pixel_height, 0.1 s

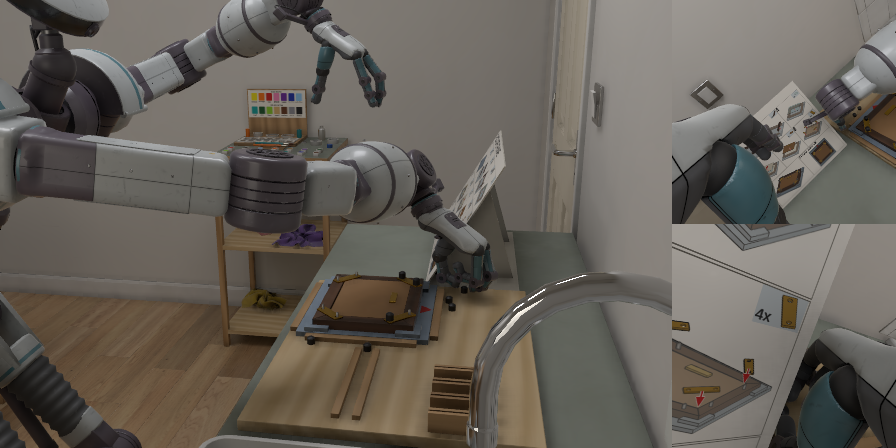R 243 550 1361, 1 100 -1, 75 -2 -66, 8, tips 24 38 133, 26 79 136, 9 54 93. L 17 203 1655, 0 100 0, -90 0 43, 119, tips 21 14 152, 30 -130 154, 6 -130 154. Base. Camera 574, 0 29 96, 100 2 0

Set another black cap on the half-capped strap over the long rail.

R463293017500500500501t500500500i500500500m500500500 L344097371t500500500i500500500m500500500 B500500500
